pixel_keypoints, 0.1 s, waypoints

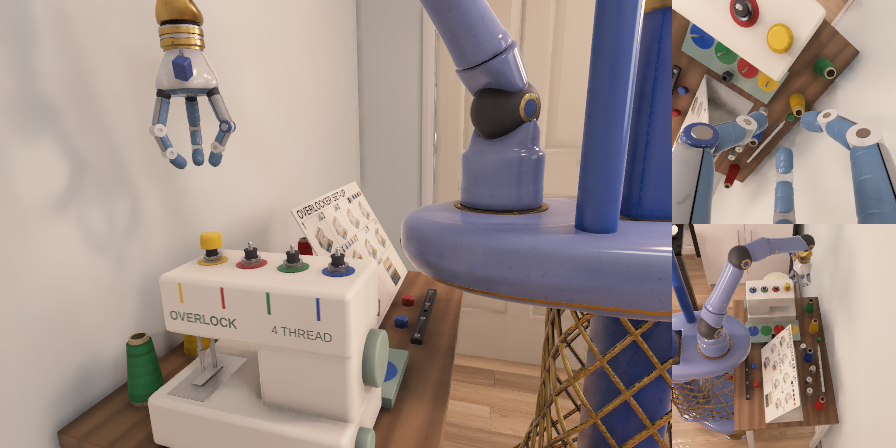R -208 -100 618, 5 97 24, -97 -1 24, 37, tips 0 -26 147, 23 13 147, -22 14 147. Base. Camera 414, -4 -97 -23

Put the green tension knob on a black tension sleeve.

R349261538378381553341385522i500500500m500501500 B500500500
